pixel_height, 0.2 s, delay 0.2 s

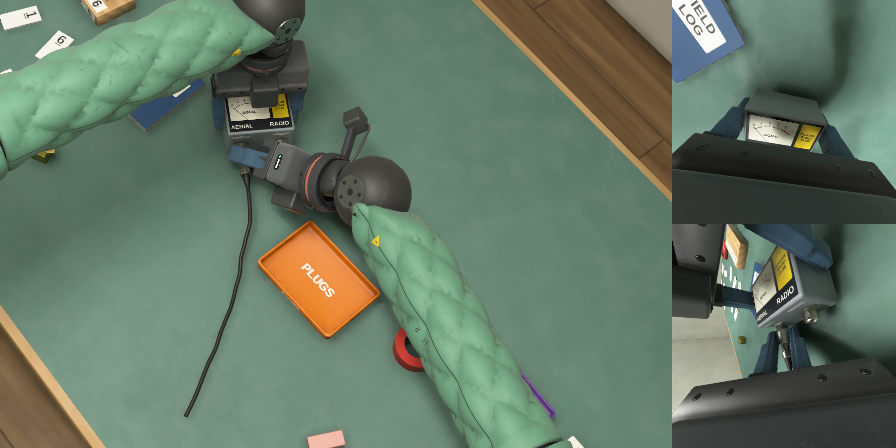R 40 1153 643, -68 56 48, 68 73 11, 17. L 51 1156 709, 1 100 -7, 99 0 17, 85. Camera 1184, 12 89 43, 99 -13 0

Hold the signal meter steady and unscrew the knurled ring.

R243158029511500431483 L255115027500500501490
